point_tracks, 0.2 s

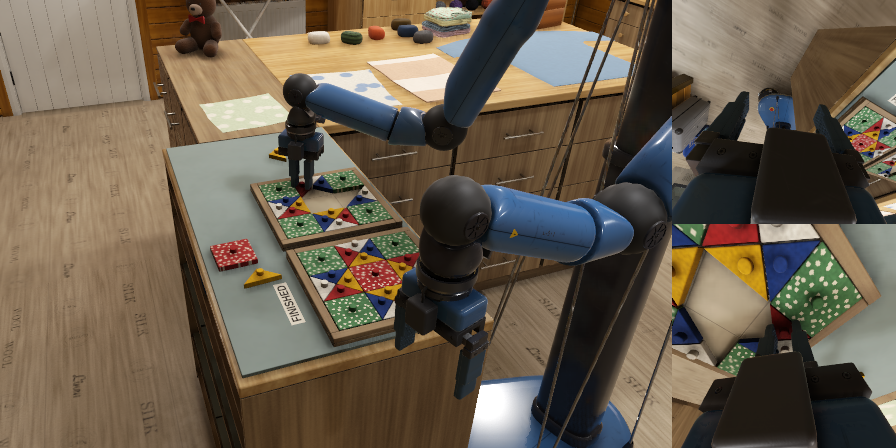R -81 -100 1436, -1 84 54, -96 -17 24, 23. L 124 174 769, -2 84 54, -62 -43 66, 94. Base. Camera 1610, 2 -84 -54
0: (299.9, 133.9, 1.372)
1: (309.5, 182.1, 1.431)
2: (292.2, 179.3, 1.441)
10: (443.3, 285.5, 0.705)
11: (401.6, 335.3, 0.807)
12: (467.0, 387.5, 0.732)
base: (0.000, 0.000, 0.000)

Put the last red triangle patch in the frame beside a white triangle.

0: (300.1, 127.7, 1.365)
1: (309.7, 176.4, 1.424)
2: (292.4, 173.6, 1.435)
10: (443.3, 285.4, 0.705)
11: (401.6, 335.3, 0.807)
12: (467.0, 387.4, 0.732)
